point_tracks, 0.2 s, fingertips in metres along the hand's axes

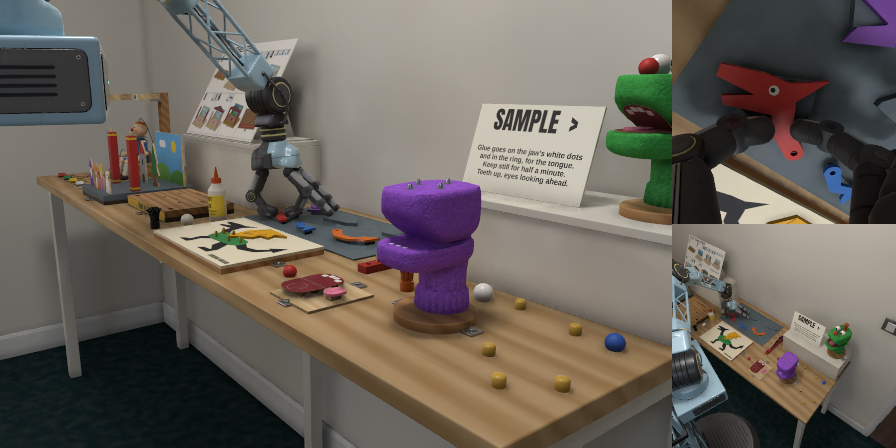R -127 -21 1446, 9 98 20, 97 -4 -23, 13, tips 0 -21 158, 30 121 160, 0 16 160, -30 122 160. Camera 313, -1 -97 -22
0: (275.6, 163.6, 1.422)
1: (274.5, 214.4, 1.450)
2: (287.8, 213.8, 1.442)
3 thumb: (0.000, -0.021, 0.158)
4 index: (0.030, 0.121, 0.160)
5 middle: (0.000, 0.016, 0.160)
6 ring: (-0.030, 0.122, 0.160)

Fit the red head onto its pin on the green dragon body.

0: (275.6, 162.9, 1.422)
1: (274.9, 213.7, 1.449)
2: (287.3, 213.1, 1.442)
3 thumb: (0.000, -0.020, 0.157)
4 index: (0.030, 0.116, 0.164)
5 middle: (0.000, 0.014, 0.159)
6 ring: (-0.030, 0.120, 0.162)
